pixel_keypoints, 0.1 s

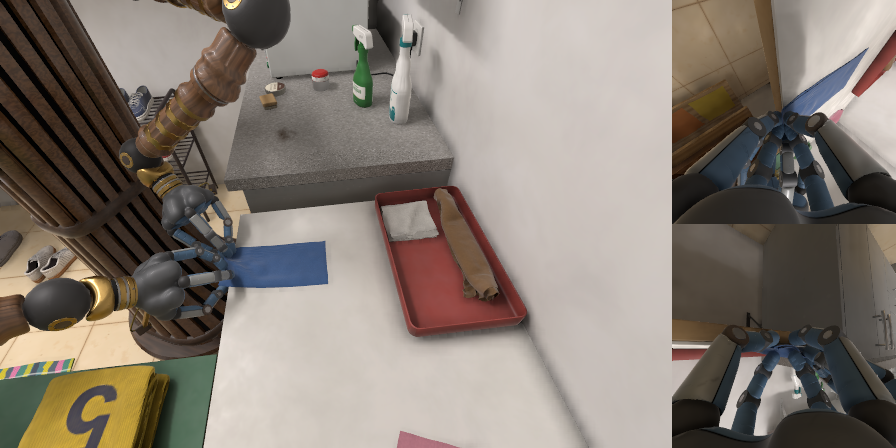R -263 120 712, 63 -2 77, -19 -98 12, 26, tips 0 -23 178, 23 0 178, 0 23 178, -23 0 178. L -267 64 748, 62 77 16, 72 -63 27, 1, tips 0 11 181, 11 -2 183, 0 -10 183, -10 2 181. Base. Camera 1419, -5 -68 -74

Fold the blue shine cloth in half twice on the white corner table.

R331590497387590498384564497t500503501i497500501m500497501r503500501 L355481500391536499386541501t500476485i462502474m501538474r532498476 B500500500
